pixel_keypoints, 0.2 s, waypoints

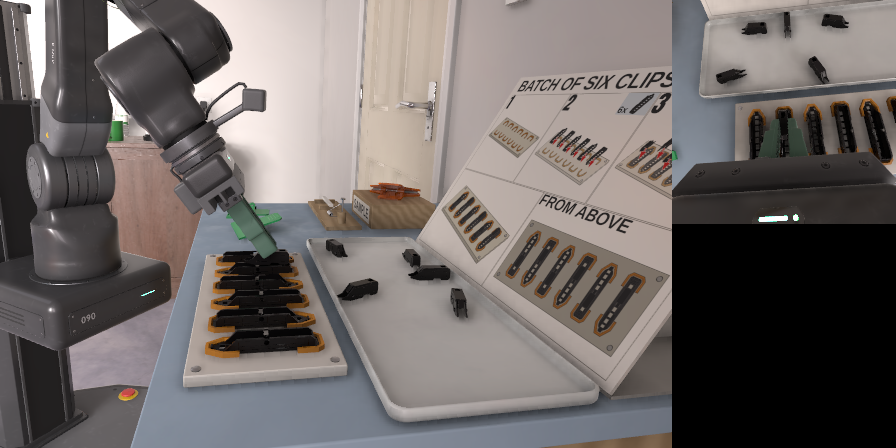R -86 23 570, 53 79 31, 19 24 -95, 10. Camera 214, 4 -97 -24

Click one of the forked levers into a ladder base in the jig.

R368406501428527492428534510
